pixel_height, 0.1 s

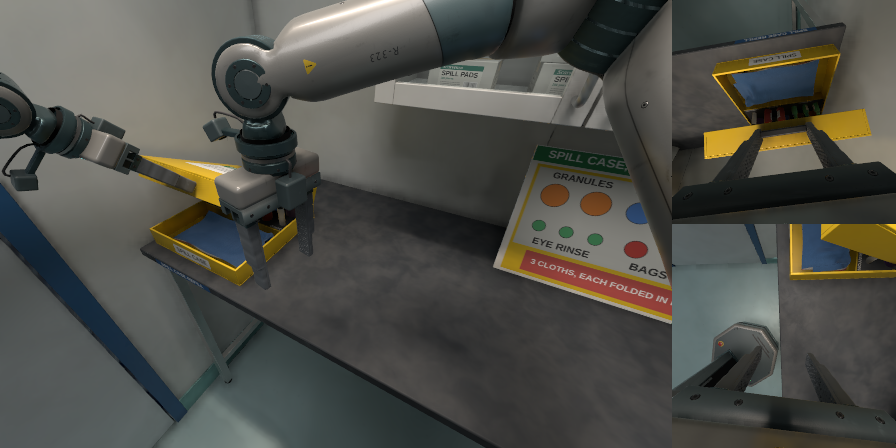R -79 301 308, 0 100 0, 63 0 78, 80. L -339 261 510, 34 72 60, -87 -1 49, 80. Base. Head -2 36. Camera 479, 0 59 81, 100 0 0

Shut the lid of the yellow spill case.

R284261178500500500500 L169194193496501501495 B500500500
